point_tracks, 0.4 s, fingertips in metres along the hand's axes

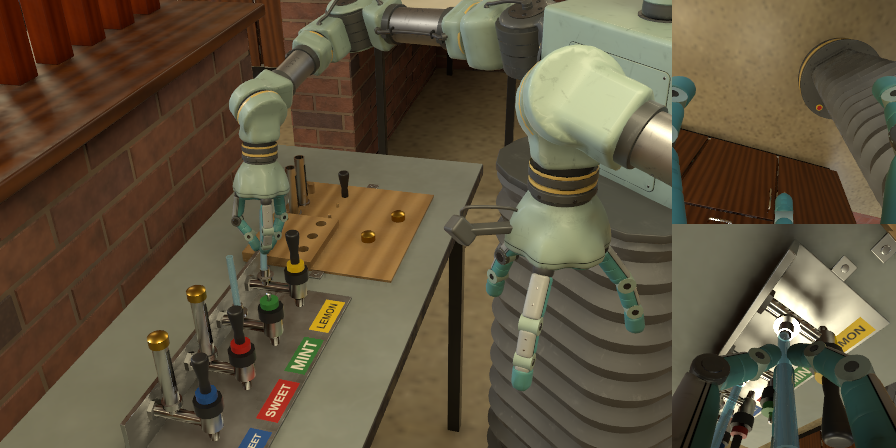R -126 34 1375, 0 94 33, 97 7 -22, 6, tips 0 -11 146, 10 6 146, -10 6 146. L 210 99 781, 7 86 51, -50 -41 76, 142, tips 0 82 147, 71 -41 147, -71 -41 147. Base. Camera 849, -6 -86 -51
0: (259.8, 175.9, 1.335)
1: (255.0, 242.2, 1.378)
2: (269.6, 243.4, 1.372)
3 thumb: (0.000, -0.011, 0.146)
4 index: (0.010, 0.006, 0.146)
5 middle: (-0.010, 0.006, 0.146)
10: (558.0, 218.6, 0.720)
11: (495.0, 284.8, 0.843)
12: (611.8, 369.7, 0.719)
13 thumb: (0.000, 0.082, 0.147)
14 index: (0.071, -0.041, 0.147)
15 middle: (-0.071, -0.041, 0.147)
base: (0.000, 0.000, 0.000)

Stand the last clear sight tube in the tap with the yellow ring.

0: (256.8, 179.7, 1.326)
1: (256.9, 243.9, 1.378)
2: (267.9, 244.7, 1.374)
3 thumb: (0.000, -0.002, 0.141)
4 index: (-0.002, -0.001, 0.139)
5 middle: (0.003, -0.001, 0.139)
10: (558.6, 218.2, 0.720)
11: (495.4, 284.4, 0.843)
12: (612.2, 369.3, 0.719)
